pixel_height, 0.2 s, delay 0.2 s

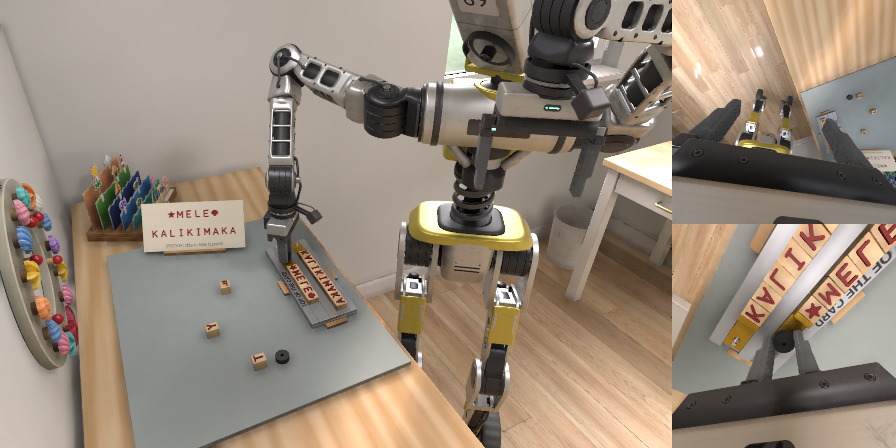R -122 716 968, 0 100 0, -20 0 -98, 26. L 249 291 552, 0 100 0, -99 0 16, 110. Base. Camera 766, 0 54 84, 100 0 0

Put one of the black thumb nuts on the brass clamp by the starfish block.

R285254047499598500474 L526181475 B500500500
